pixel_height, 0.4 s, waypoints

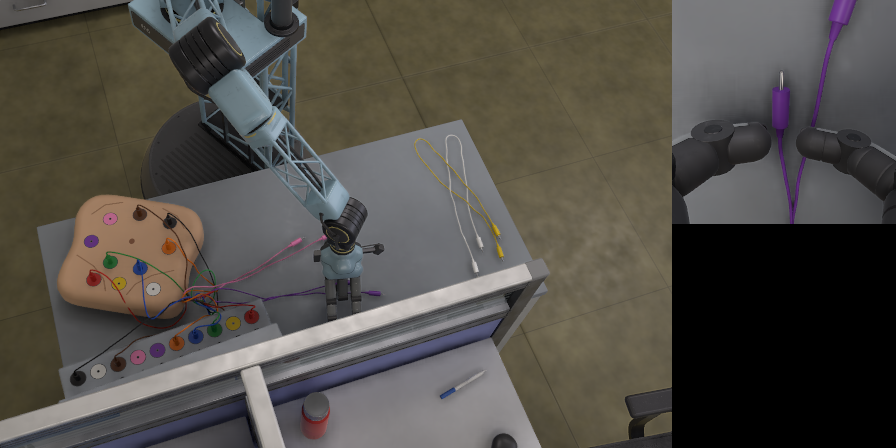R 115 1792 808, 1 100 -9, 12 -9 -99, 16, tips 0 -21 158, 30 122 160, 0 18 160, -30 124 157. Base. Camera 1811, 5 88 48, 100 -6 0

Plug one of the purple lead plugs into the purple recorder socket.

R339284002500500500499t500500500i500504496m500500500r500500500 B500500500
